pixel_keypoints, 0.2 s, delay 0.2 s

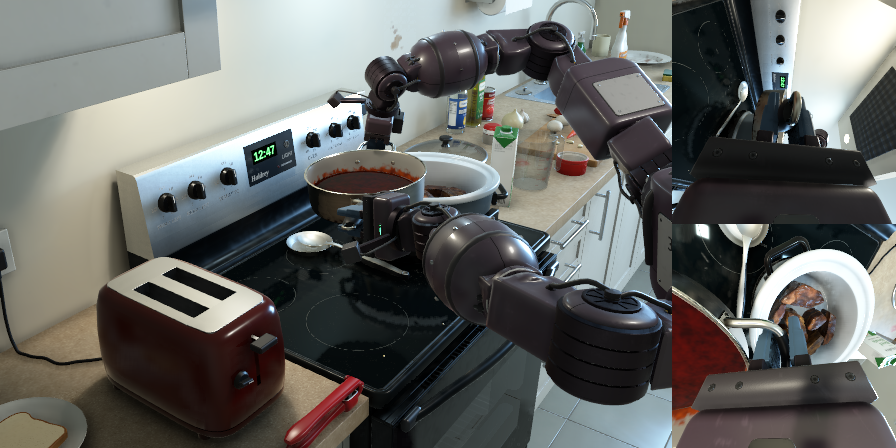R 85 -162 1536, -8 72 69, 15 -68 72, 14. L 24 -8 1148, -71 -13 69, -4 -97 -23, 15. Camera 778, 0 -90 -43

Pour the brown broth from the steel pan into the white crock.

R543294552535366553534358545 L599465575538448565539467561
